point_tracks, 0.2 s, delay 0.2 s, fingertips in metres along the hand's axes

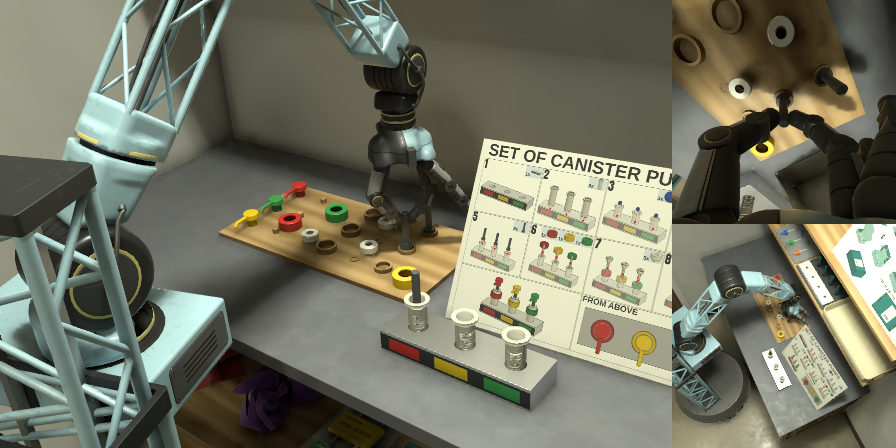R 127 -19 1475, 10 88 47, 96 -21 19, 7, tips 0 -16 175, 30 114 166, 0 14 178, -30 113 167. Camera 1637, -10 -87 -48
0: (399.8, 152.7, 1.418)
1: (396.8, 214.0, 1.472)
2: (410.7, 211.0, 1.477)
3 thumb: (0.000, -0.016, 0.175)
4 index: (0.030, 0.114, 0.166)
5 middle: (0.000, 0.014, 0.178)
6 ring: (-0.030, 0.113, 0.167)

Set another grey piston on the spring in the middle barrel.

0: (387.2, 135.4, 1.354)
1: (386.4, 199.8, 1.408)
2: (397.2, 197.5, 1.412)
3 thumb: (0.000, -0.005, 0.171)
4 index: (0.030, 0.101, 0.174)
5 middle: (0.000, -0.006, 0.169)
6 ring: (-0.030, 0.100, 0.174)
